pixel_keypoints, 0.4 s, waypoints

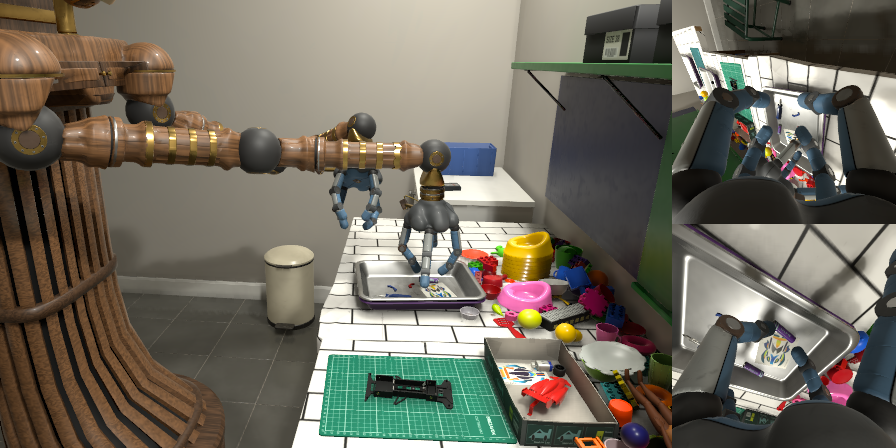R 238 110 1261, 2 96 28, 97 5 -25, 41, tips 0 -30 179, 146 0 157, 0 30 179, -146 0 158. L 49 -14 1280, -8 91 -40, -64 26 72, 60, tips 0 40 179, 40 0 179, 0 -39 179, -40 0 179. Camera 544, 0 -95 -31

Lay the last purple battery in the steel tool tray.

R592459466575528468607532465t500489500i499500501m500511500r500500500 L521430500t500500500i500500500m500500500r500500500
